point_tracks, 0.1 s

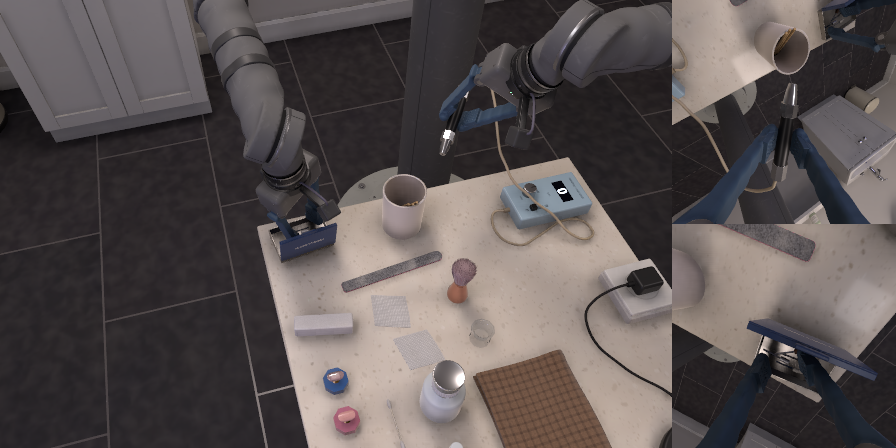R -54 4 1028, 12 49 86, -60 73 -34, 35. L 187 -168 932, -41 17 90, -84 -44 -30, 17. Camera 1611, -2 -60 -80
0: (290.6, 187.0, 0.924)
1: (313.2, 213.8, 1.037)
2: (293.3, 237.5, 1.018)
10: (508.4, 84.6, 0.825)
11: (446.8, 107.6, 0.927)
12: (465.8, 119.8, 0.938)

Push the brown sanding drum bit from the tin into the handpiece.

0: (290.1, 188.4, 0.925)
1: (312.7, 215.1, 1.038)
2: (292.6, 238.9, 1.019)
10: (508.5, 84.5, 0.824)
11: (451.3, 110.4, 0.929)
12: (461.5, 116.9, 0.935)
